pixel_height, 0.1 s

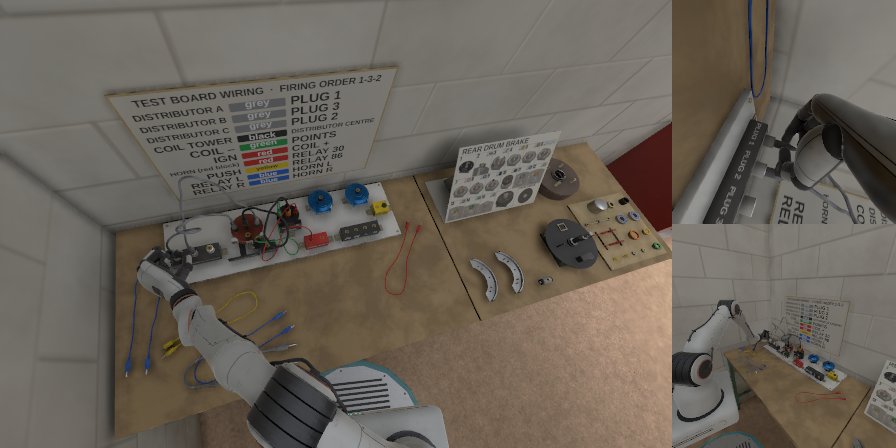R -391 901 326, -4 37 93, -100 -8 -2, 0, tips 21 52 154, 26 81 156, 9 64 90, -14 60 80, -31 59 72. Base. Camera 989, 10 89 44, 99 -11 0

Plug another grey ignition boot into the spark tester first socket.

R175250076499500499500t506520490i504481489m500500500r500500500l501500500 B500500500
